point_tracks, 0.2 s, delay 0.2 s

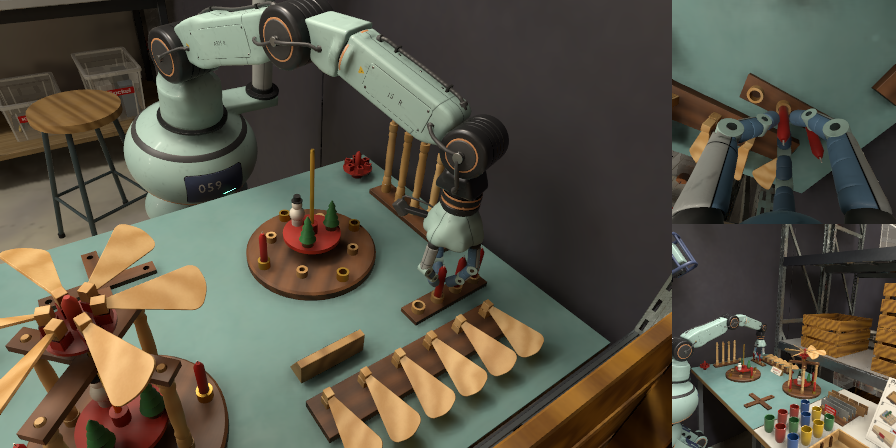R 182 89 811, -4 78 62, 83 -32 46, 15, tips 0 -15 147, 14 8 147, -13 8 147. Base. Camera 1432, 4 -78 -62
0: (454.3, 219.7, 0.736)
1: (433.1, 278.5, 0.802)
2: (447.8, 270.9, 0.819)
3: (0.000, -0.015, 0.147)
4: (0.014, 0.008, 0.147)
5: (-0.013, 0.008, 0.147)
base: (0.000, 0.000, 0.000)

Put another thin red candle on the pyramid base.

0: (454.4, 219.6, 0.736)
1: (436.3, 276.8, 0.806)
2: (444.7, 272.5, 0.815)
3: (0.000, -0.010, 0.146)
4: (0.007, 0.004, 0.145)
5: (-0.007, 0.003, 0.146)
